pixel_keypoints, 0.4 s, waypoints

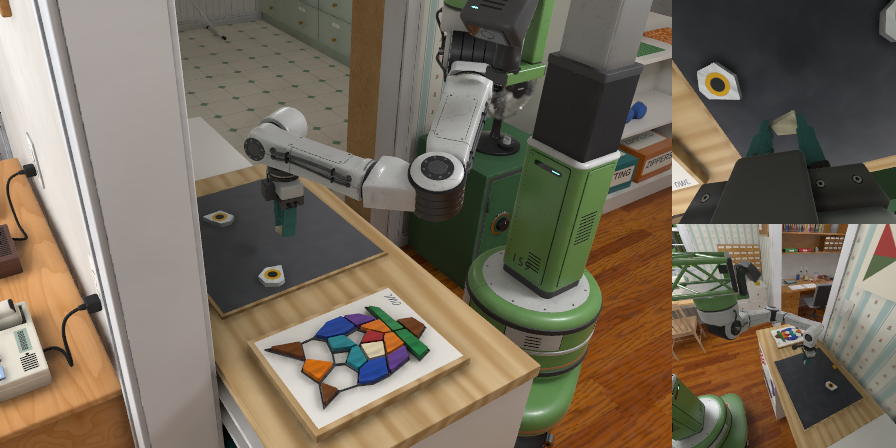R -109 3 1347, -3 83 55, -41 -51 75, 32. Base. Camera 818, 3 -84 -55

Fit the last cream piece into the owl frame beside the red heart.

R470467433480547445460537428 B500500500
